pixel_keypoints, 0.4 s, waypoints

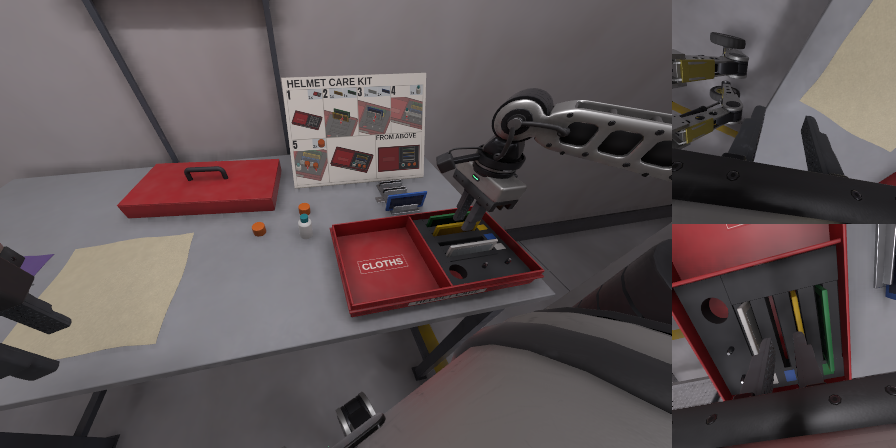R 269 -9 471, 0 71 70, -19 -69 70, 21. L -313 129 240, 0 71 71, -48 -62 62, 40. Base. Head -28 45. Camera 413, 0 -71 -70

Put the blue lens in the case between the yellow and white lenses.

R588364704579443671571427670 L099593502 B500500500
